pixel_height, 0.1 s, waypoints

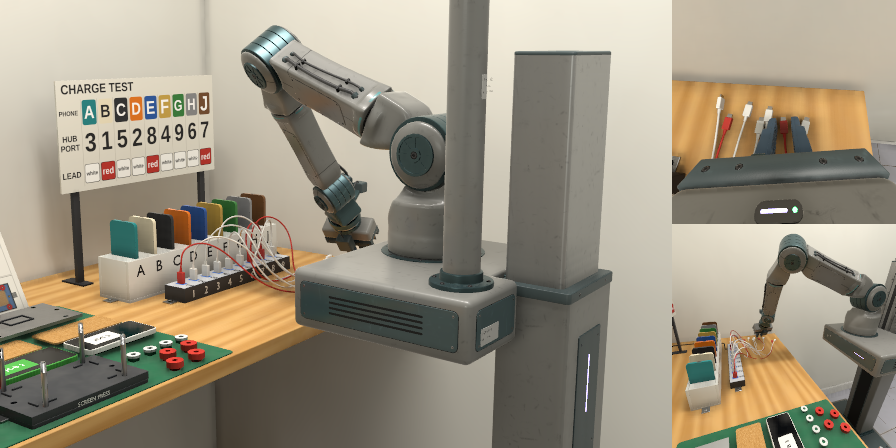R 58 471 1947, 28 76 58, 90 0 -43, 20. Base. Camera 503, 0 20 98, 100 0 0

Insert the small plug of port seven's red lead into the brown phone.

R360262019513499494500 B500500500
